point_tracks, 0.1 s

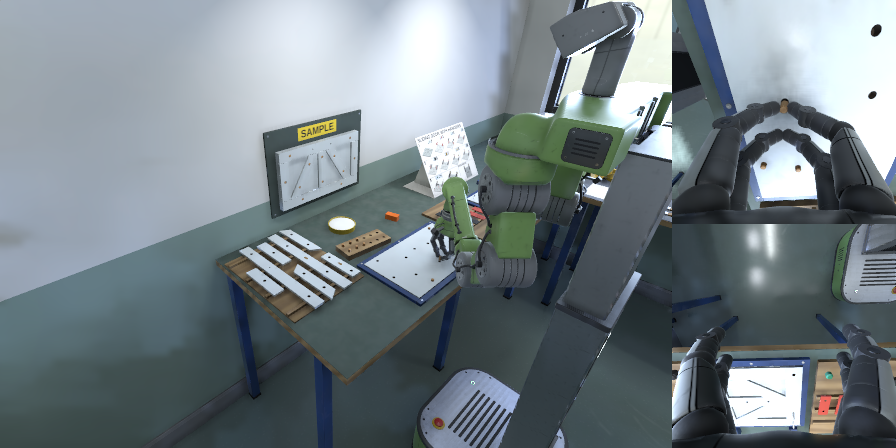R 914 -87 1472, 0 86 51, -73 35 -59, 126, tips 18 -74 147, 18 74 147, -18 74 147, -18 -74 147. L 387 107 1319, 0 86 51, -60 -41 69, 6, tips 18 10 146, 18 -12 146, -18 -7 146, -18 5 146. Base. Camera 809, 0 -86 -51
0: (573.3, 173.5, 1.410)
1: (570.0, 195.8, 1.514)
2: (556.5, 207.3, 1.429)
3: (0.018, -0.074, 0.147)
4: (0.018, 0.074, 0.147)
5: (-0.018, 0.074, 0.147)
6: (-0.018, -0.074, 0.147)
10: (448.3, 224.1, 1.258)
11: (440.1, 251.1, 1.328)
12: (445.9, 254.5, 1.310)
13: (0.018, 0.010, 0.146)
14: (0.018, -0.012, 0.146)
15: (-0.018, -0.007, 0.146)
16: (-0.018, 0.005, 0.146)
base: (0.000, 0.000, 0.000)

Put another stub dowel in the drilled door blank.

0: (573.4, 173.5, 1.410)
1: (570.0, 195.8, 1.514)
2: (556.6, 207.3, 1.429)
10: (447.8, 225.2, 1.260)
11: (440.3, 252.5, 1.328)
12: (444.8, 255.1, 1.315)
13: (0.018, 0.006, 0.145)
14: (0.018, -0.006, 0.144)
15: (-0.018, -0.003, 0.144)
16: (-0.018, 0.001, 0.144)
